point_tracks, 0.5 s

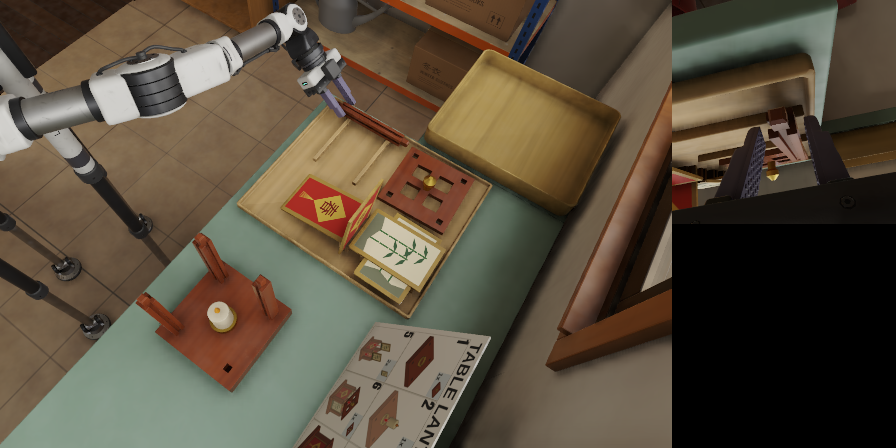R 22 -283 1078, 56 68 47, 56 -73 39, 36. Base. Camera 875, 4 -45 -89
0: (314.9, 62.8, 1.021)
1: (337.5, 112.6, 1.067)
2: (350.3, 98.0, 1.089)
base: (0.000, 0.000, 0.000)

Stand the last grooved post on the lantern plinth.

0: (316.3, 65.3, 1.024)
1: (343.0, 110.0, 1.077)
2: (347.6, 104.8, 1.085)
